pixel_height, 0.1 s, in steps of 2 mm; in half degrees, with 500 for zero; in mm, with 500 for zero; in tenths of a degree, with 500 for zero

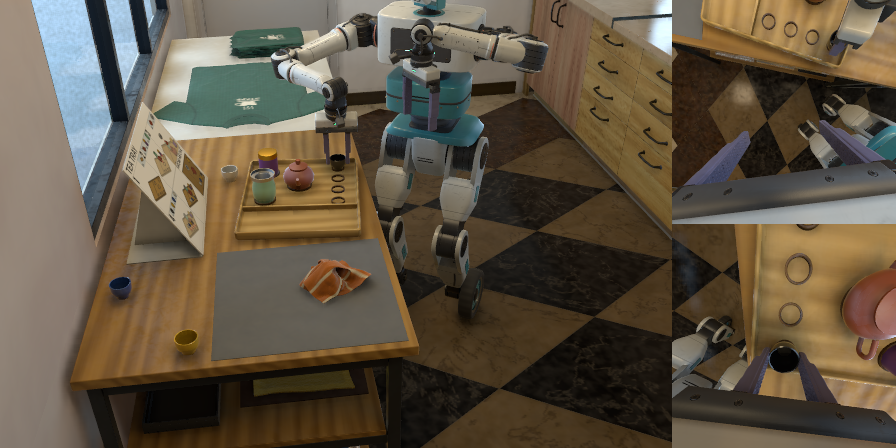R -27 1007 1982, 0 99 17, -100 0 -1, 51. L 222 836 1899, 0 100 0, -44 0 90, 128. Base. Camera 1872, -2 53 85, 100 3 0

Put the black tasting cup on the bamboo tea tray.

R337159431500500500516 L419117518 B500500500
